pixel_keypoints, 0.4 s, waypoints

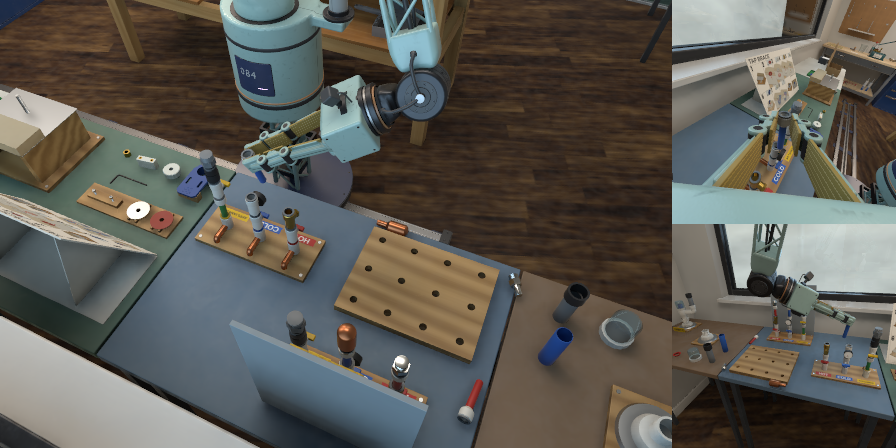R -150 -132 968, -87 26 41, 0 -84 55, 24. Base. Camera 977, -2 -60 -80

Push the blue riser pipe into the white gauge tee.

R473397545416417532418406519 B500500500
